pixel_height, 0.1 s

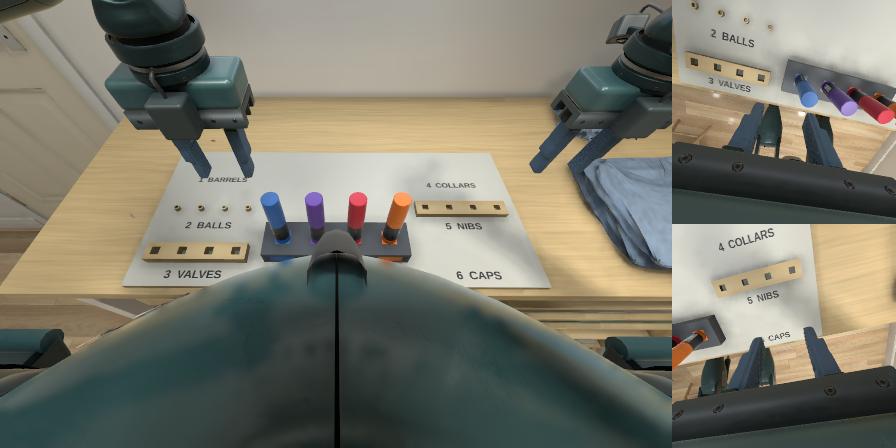R 319 261 272, 0 100 0, 100 0 0, 46. L -142 238 241, 1 100 1, 100 -1 1, 46. Base. Head 0 57. Camera 476, 0 84 54, 100 0 0

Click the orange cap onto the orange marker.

R559162214500500500500 L182167235500500501500 B500500500
